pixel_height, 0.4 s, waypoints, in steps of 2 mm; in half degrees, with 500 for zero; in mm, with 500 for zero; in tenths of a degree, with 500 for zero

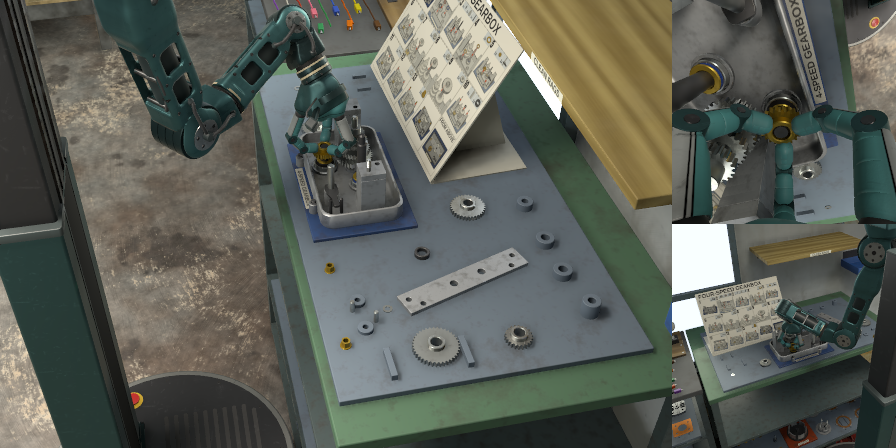R -34 1015 1348, 1 100 0, -77 0 64, 22, tips 0 -21 135, 15 9 136, -17 10 136. Base. Camera 1941, -1 66 75, 100 1 0

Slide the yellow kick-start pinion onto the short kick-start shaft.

R322153458500500500486t500510494i485490488m517490487 B500500500
